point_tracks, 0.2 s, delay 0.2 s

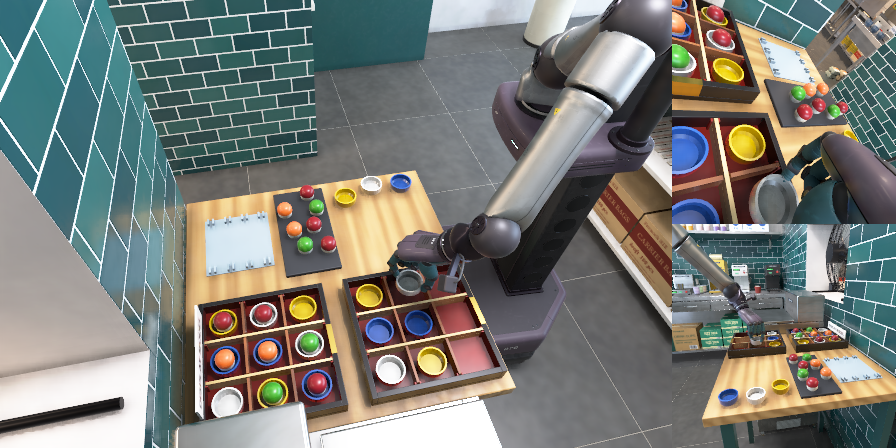R 147 111 901, 0 64 77, -84 -42 35, 31, tips 15 14 124, 15 76 125, 6 45 62, -10 42 56, -22 41 51. Base. Camera 831, 0 -64 -77
0: (416.8, 241.7, 0.809)
1: (420.0, 284.1, 0.892)
2: (397.0, 272.3, 0.910)
3: (0.015, 0.014, 0.124)
4: (0.015, 0.076, 0.125)
5: (0.006, 0.045, 0.062)
6: (-0.010, 0.042, 0.056)
7: (-0.022, 0.041, 0.051)
base: (0.000, 0.000, 0.000)

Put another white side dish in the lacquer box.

0: (413.4, 251.0, 0.834)
1: (413.4, 289.7, 0.920)
2: (397.9, 281.6, 0.932)
3: (0.016, 0.027, 0.123)
4: (0.016, 0.064, 0.123)
5: (0.006, 0.044, 0.063)
6: (-0.011, 0.042, 0.057)
7: (-0.021, 0.041, 0.051)
